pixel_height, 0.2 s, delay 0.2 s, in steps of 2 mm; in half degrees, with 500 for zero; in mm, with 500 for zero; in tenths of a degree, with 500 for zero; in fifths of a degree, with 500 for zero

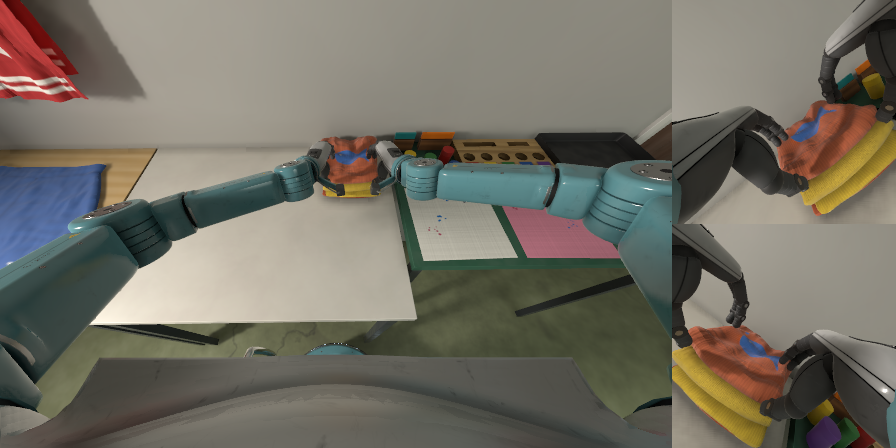R 108 457 484, -21 90 39, -11 -42 90, 62, tips 15 8 124, 22 84 126, 4 85 126. L -20 457 483, 19 89 40, -9 42 -90, 61, tips 16 -8 125, 21 -84 126, 4 -84 125. Base. Head 0 57. Camera 1345, 0 84 54, 100 0 0

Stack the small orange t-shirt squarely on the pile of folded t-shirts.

R373167448500500500504t500499500i499502499m501502500 L328167448500500500504t500502500i500497499m500496499 E499500
